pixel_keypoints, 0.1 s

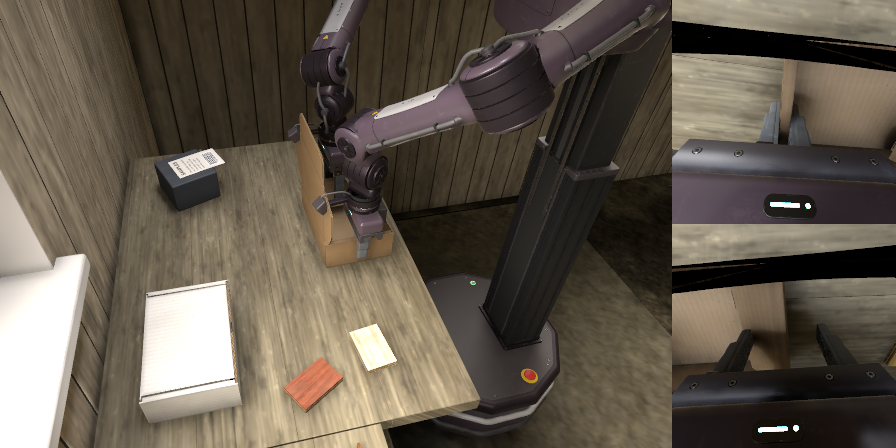R -6 -96 1175, -1 75 66, -28 -64 72, 76. L 51 53 1038, -1 75 66, -27 -64 72, 9. Base. Camera 1565, 1 -74 -67

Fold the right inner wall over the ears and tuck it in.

R496383510501464510490429509 L525477509521537506524547511 B500500500
